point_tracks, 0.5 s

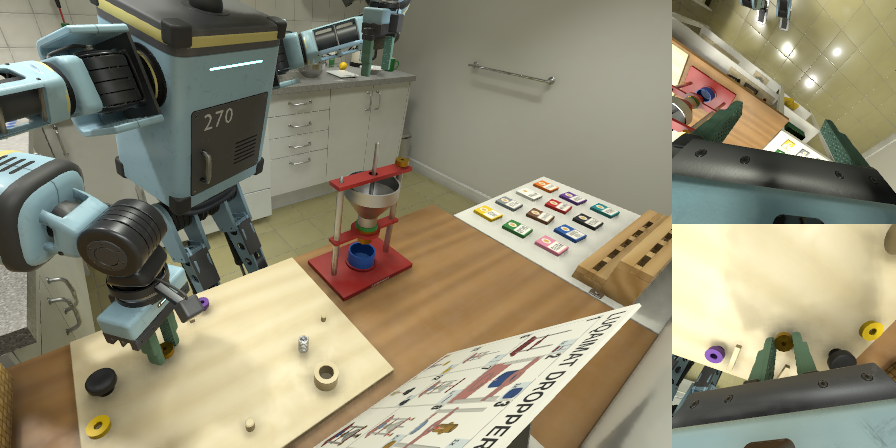R -261 187 516, -7 82 56, -23 53 -81, 24. L 97 -377 818, -6 83 56, 48 -46 74, 110. Base. Camera 488, 6 -83 -56
0: (142.9, 289.5, 0.448)
1: (171.8, 334.4, 0.534)
2: (152.9, 358.6, 0.498)
10: (382.5, 7.5, 0.751)
11: (385.5, 63.4, 0.866)
12: (364.0, 69.9, 0.770)
base: (0.000, 0.000, 0.000)

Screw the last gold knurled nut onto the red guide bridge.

0: (177.8, 230.8, 0.438)
1: (197.4, 287.6, 0.521)
2: (189.7, 305.8, 0.490)
10: (382.4, 7.3, 0.751)
11: (385.5, 63.2, 0.866)
12: (363.9, 69.7, 0.770)
